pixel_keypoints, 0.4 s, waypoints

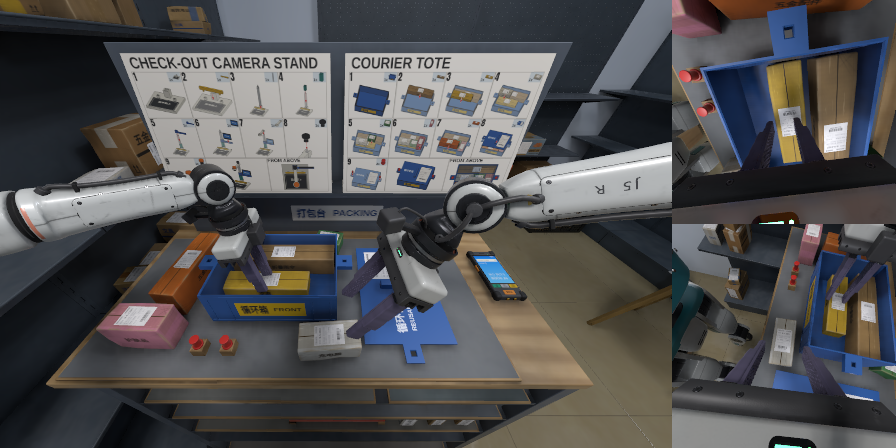R 30 154 401, -53 69 49, -7 -62 78, 69. L -175 133 543, 14 78 61, 1 -62 78, 36. Base. Head 0 38. Camera 509, 0 -79 -62

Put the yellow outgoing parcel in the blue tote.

R560568500 L403543448426589437422605473 B500500500
